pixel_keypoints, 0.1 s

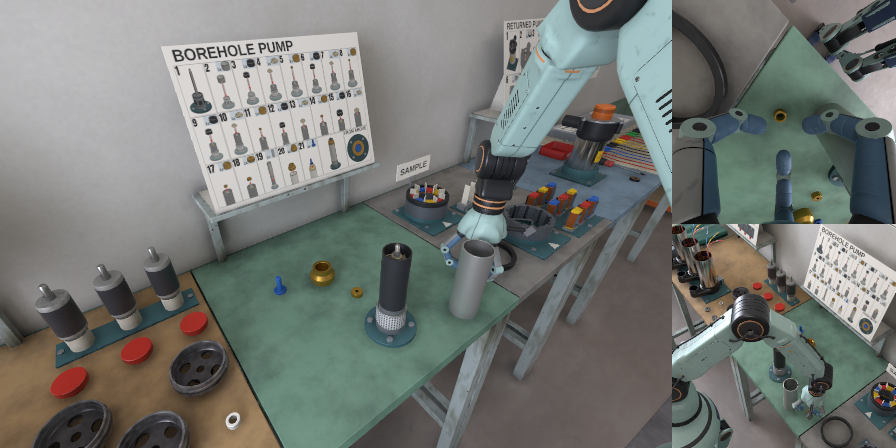R 302 105 725, -3 90 44, -71 29 -64, 43, tips 0 -29 132, 26 15 132, -26 15 132. Base. Camera 1336, -3 -84 -55

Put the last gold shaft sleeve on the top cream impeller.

R644510519636573513626588523t500506500i496498500m504498500 B500500500
